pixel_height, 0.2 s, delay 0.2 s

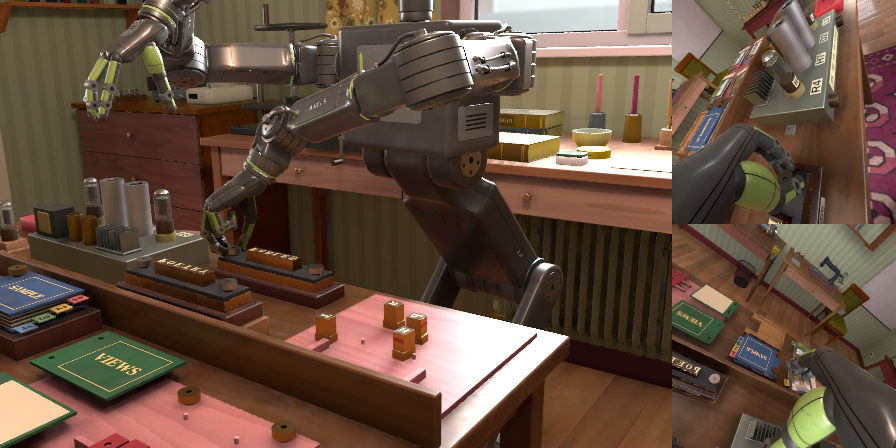R -315 85 1077, 0 100 0, -74 0 -67, 96, tips 15 -12 123, 21 106 124, 4 106 125, -13 107 122, -28 104 102. L -186 326 1115, 1 100 0, 100 -1 -2, 9, tips 26 -37 123, 23 -60 125, 6 -62 125, -10 -41 57, -21 -41 52. Base. Camera 375, -1 25 97, 100 3 0

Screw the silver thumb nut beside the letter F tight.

R135108289500500500500 L232247047500561500491t490493498i499503499m500506498r499498499l500500500 B500500500
